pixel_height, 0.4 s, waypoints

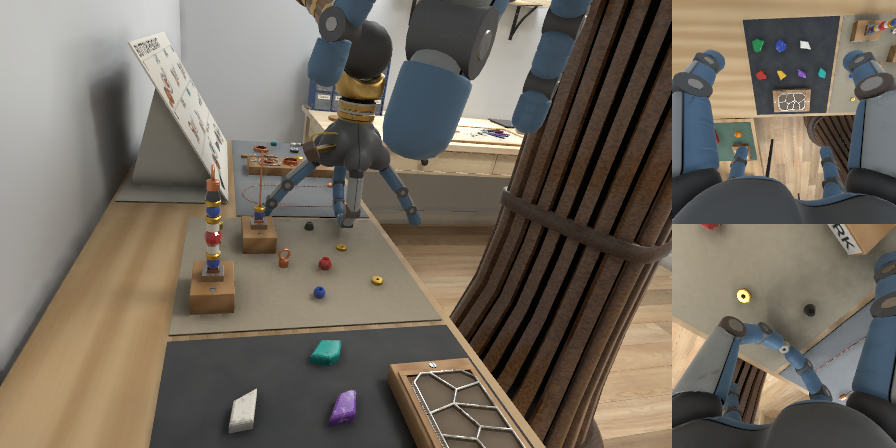R 47 306 676, 0 100 0, -16 0 99, 10, tips 0 -14 162, 136 0 165, 0 15 162, -136 0 165. L 89 27 222, -12 99 -3, -83 -8 55, 195, tips 0 110 179, 110 0 179, 0 -110 179, -110 0 179. Camera 319, 5 42 91, 99 -12 0

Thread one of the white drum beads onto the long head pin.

R338179093501500500490t500502499i491500507m500497498r510500506 L500108292500500500500
